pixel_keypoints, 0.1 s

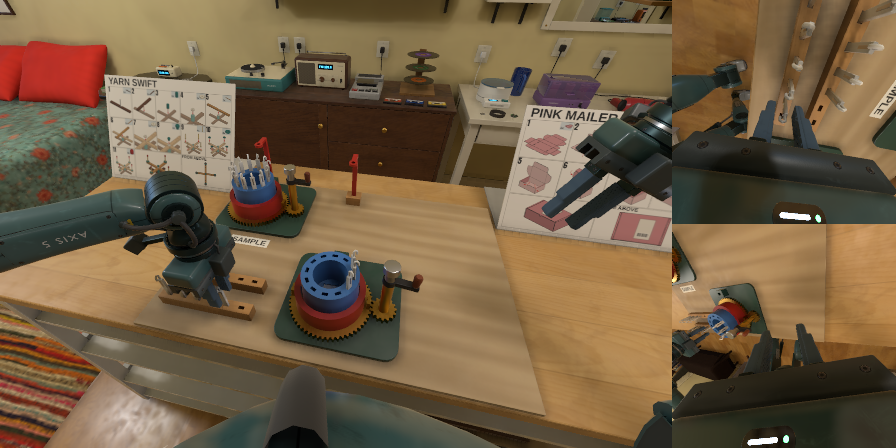R 330 -15 406, -39 66 64, 91 38 15, 34. L -209 123 505, 0 74 68, 20 -66 72, 24. Base. Head -6 43. Camera 510, 0 -73 -68

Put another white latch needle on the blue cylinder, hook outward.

R819378499712472499741494499 L361533500386594483380608517 B500500500 E501500
